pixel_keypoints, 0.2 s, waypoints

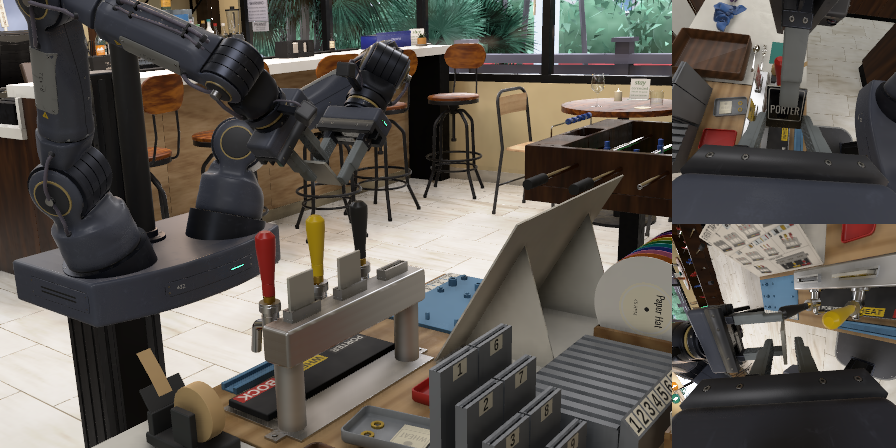R -36 -94 1270, 48 52 71, -41 84 -35, 30. L -10 -81 1302, -42 84 -35, -78 -13 62, 51. Base. Camera 579, -4 -97 -25

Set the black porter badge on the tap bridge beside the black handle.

R436339500479401496474417504 L523336500478421498508426502
